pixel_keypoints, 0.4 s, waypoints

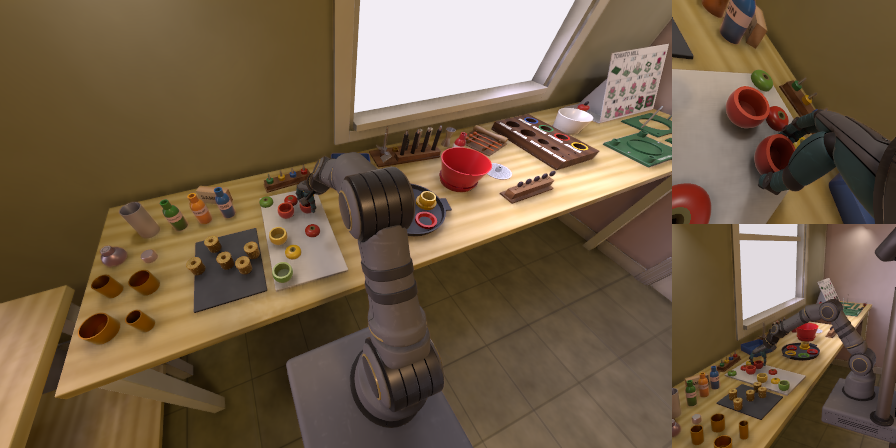R -94 -65 819, 0 65 76, -62 -60 51, 48, tips 12 8 105, 20 68 106, 5 69 105. Base. Camera 613, 0 -65 -76

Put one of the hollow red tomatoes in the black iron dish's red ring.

R469420484478471491468458481t501512499i499495499m500493499 B500500500
